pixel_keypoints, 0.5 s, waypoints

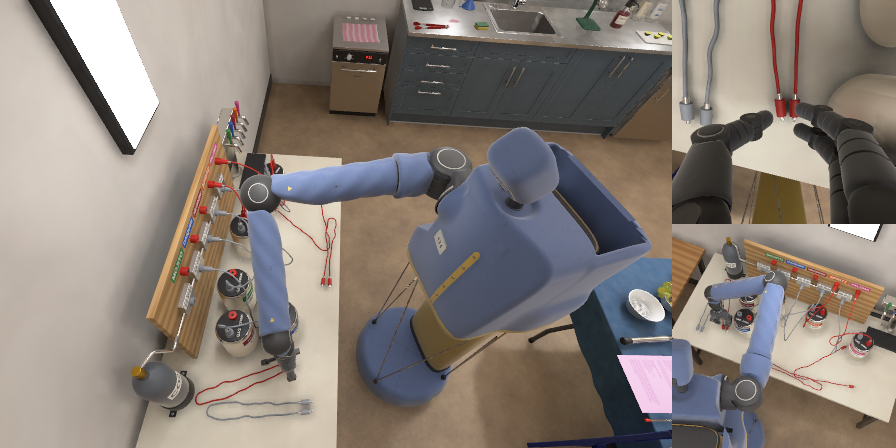R -179 529 1309, -3 54 84, -29 -81 51, 28, tips 0 -26 176, 15 24 178, -15 24 178. Base. Camera 1460, 6 -57 -82

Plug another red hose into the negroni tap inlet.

R452705525455723523451709518t500501500i500501500m500501500 B500500500
